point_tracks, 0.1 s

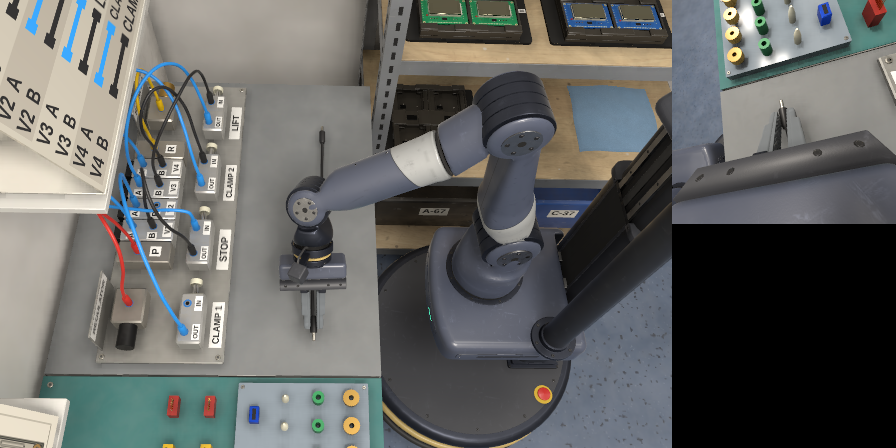R -39 169 1084, 0 92 40, -100 2 -6, 11. Base. Camera 1073, 4 -48 -88
0: (311.5, 258.1, 1.036)
1: (321.4, 319.1, 1.084)
2: (303.6, 319.7, 1.083)
base: (0.000, 0.000, 0.000)

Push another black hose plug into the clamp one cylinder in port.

0: (295.1, 259.1, 1.003)
1: (306.7, 314.2, 1.070)
2: (295.2, 316.0, 1.067)
